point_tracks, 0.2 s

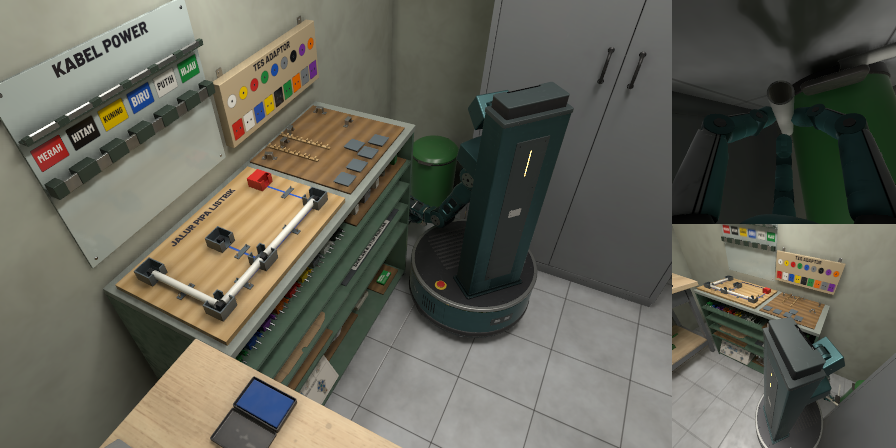R 469 -43 2524, 55 7 83, -27 -93 25, 24, tips 0 -18 152, 15 9 149, -22 13 152. Base. Camera 1823, -6 -73 -68
0: (414.5, 213.0, 2.425)
1: (425.3, 218.7, 2.519)
2: (422.7, 211.0, 2.530)
3: (0.000, -0.018, 0.152)
4: (0.015, 0.009, 0.149)
5: (-0.022, 0.013, 0.152)
base: (0.000, 0.000, 0.000)

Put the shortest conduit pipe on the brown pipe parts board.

0: (408.3, 213.6, 2.415)
1: (416.6, 216.6, 2.519)
2: (414.4, 211.6, 2.525)
3: (0.000, -0.008, 0.148)
4: (0.006, 0.003, 0.144)
5: (-0.022, 0.013, 0.153)
